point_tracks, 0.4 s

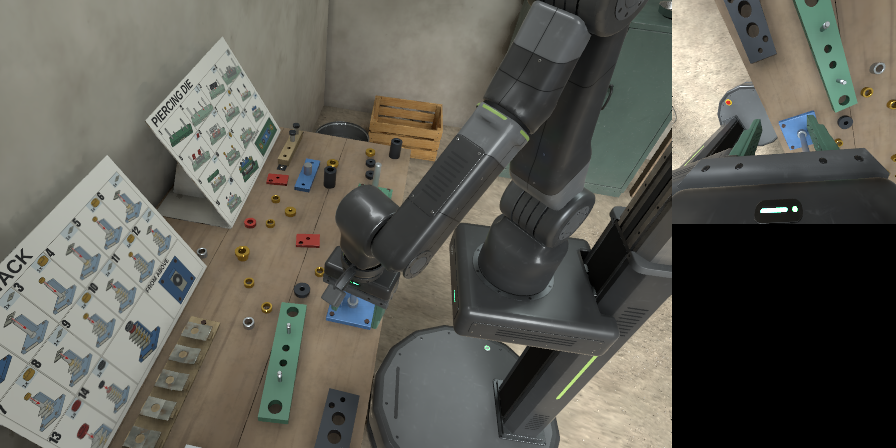R 35 150 789, -5 70 71, -89 -36 29, 64. Base. Camera 775, 6 -71 -70
0: (361.7, 265.8, 0.704)
1: (377.7, 320.6, 0.777)
2: (333.3, 300.3, 0.802)
base: (0.000, 0.000, 0.000)

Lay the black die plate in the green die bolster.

0: (349.6, 334.3, 0.659)
1: (368.5, 382.5, 0.736)
2: (318.7, 365.8, 0.751)
